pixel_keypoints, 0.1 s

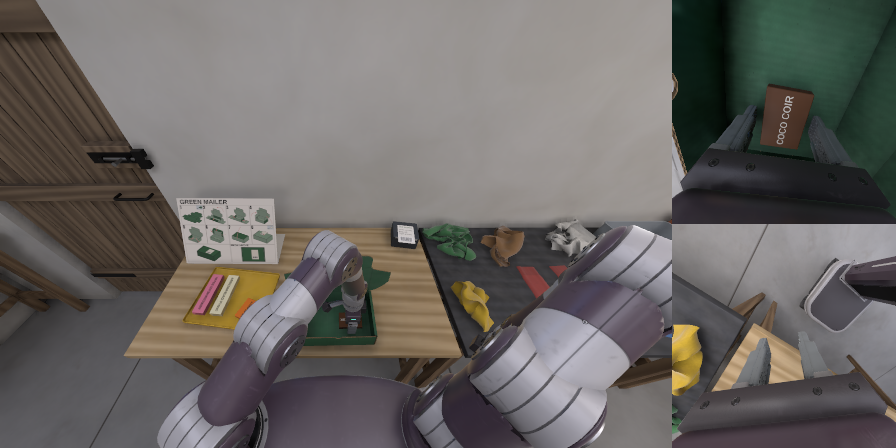R 378 386 605, -1 73 68, -69 49 -53, 40. L 55 352 828, 0 73 69, -2 -69 73, 73. Base. Camera 845, 0 -73 -69

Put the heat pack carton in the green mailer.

R660688500642698500634725500 L515610472 B500500500
